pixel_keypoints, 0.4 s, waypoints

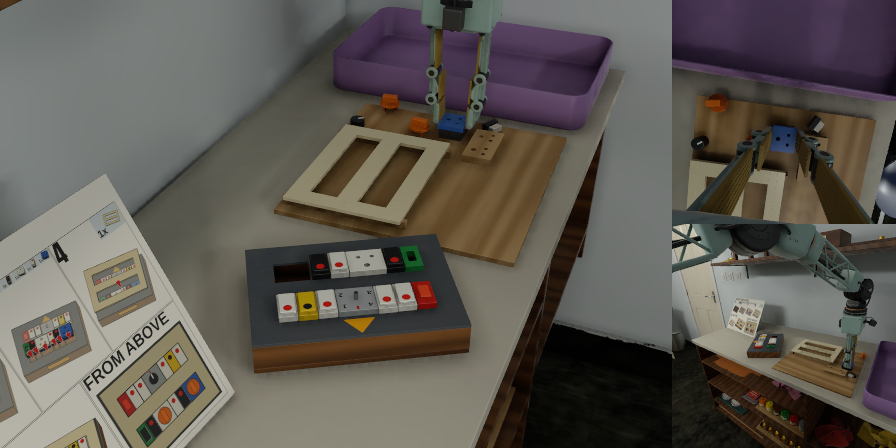R 210 -200 1552, 2 83 56, 92 20 -33, 45. Base. Camera 758, -1 -83 -56

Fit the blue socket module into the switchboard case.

R621225493602318492633326495 B500500500
